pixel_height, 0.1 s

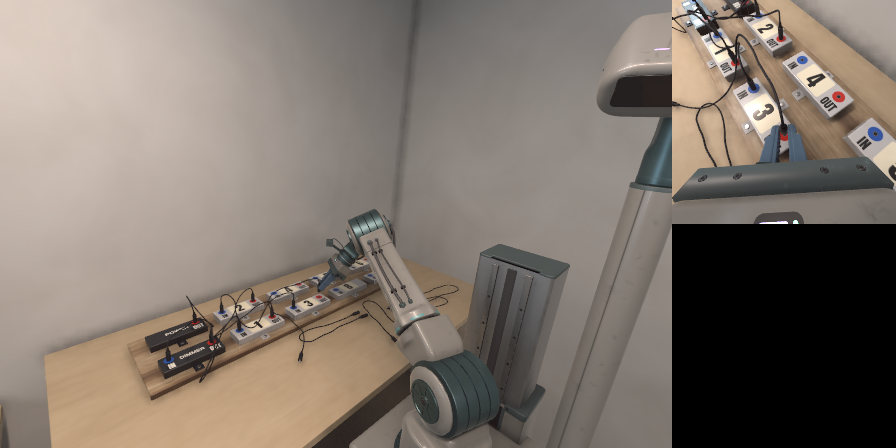R -28 563 1044, -62 78 -14, -22 -1 98, 11. Base. Camera 646, 1 30 96, 100 -4 0

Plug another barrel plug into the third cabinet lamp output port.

R321287076500500500489 B500500500
